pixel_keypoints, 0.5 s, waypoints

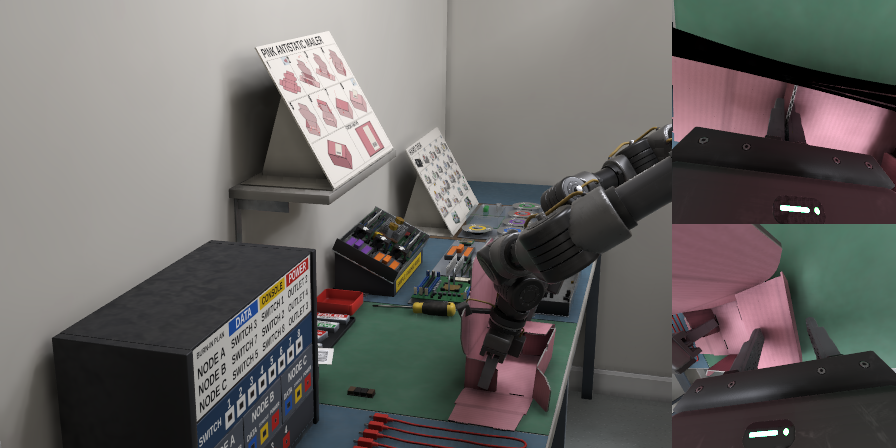R 398 204 2025, -38 92 5, 35 10 93, 60. L 290 305 1850, -25 90 35, 35 -25 90, 2. Base. Camera 814, -1 -96 -27

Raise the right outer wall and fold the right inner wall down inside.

R705569494680647500686645493 L664659501646735500645741503 B500500500
